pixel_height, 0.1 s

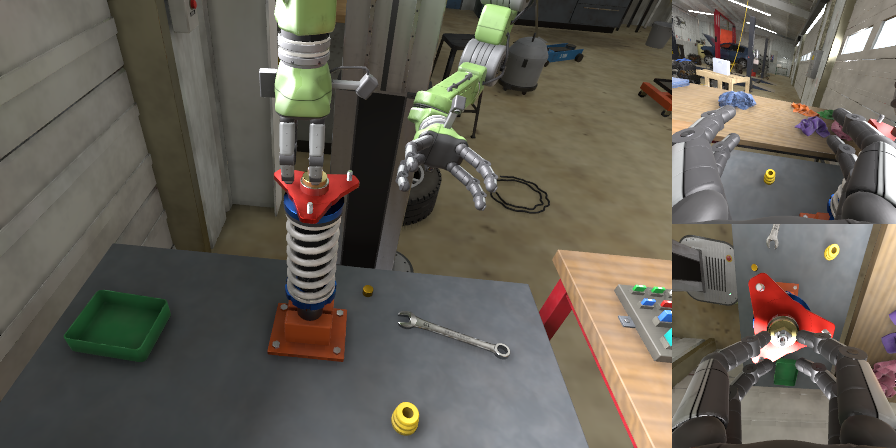R -27 321 492, 0 100 -1, 2 -1 -100, 28, tips 18 -22 147, 18 22 147, -18 22 146, -18 -22 147. L 195 355 517, -8 1 -100, -98 -17 8, 109, tips 18 62 146, 18 -62 146, -18 -62 147, -18 62 147. Base. Camera 726, 4 65 76, 100 -6 0

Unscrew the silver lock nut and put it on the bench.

R302165405500523500500t500500500i500500500m500500500r500500500 L446184371500500500501t500500500i500499500m500500500r500500500 B500500500
